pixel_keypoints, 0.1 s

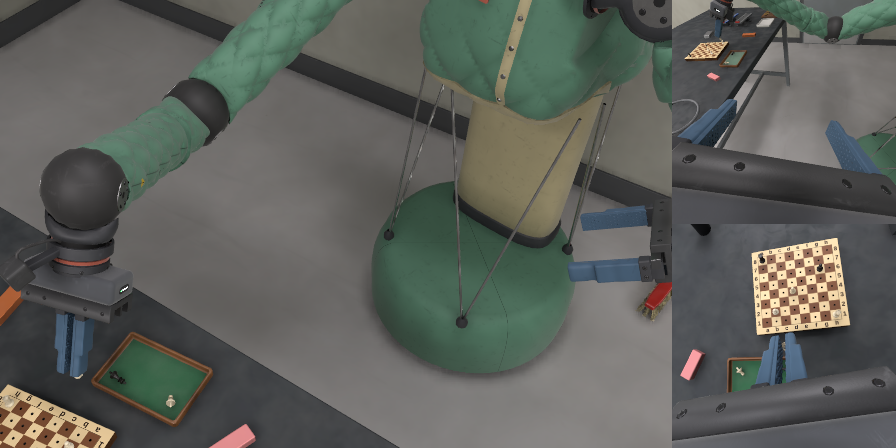R -303 159 812, -17 95 28, -95 -23 19, 6. L 292 25 823, -87 9 49, 40 -46 80, 110. Camera 804, 0 -67 -74

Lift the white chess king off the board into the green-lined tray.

R280543516287685526270679524 L858517500753492500741572500
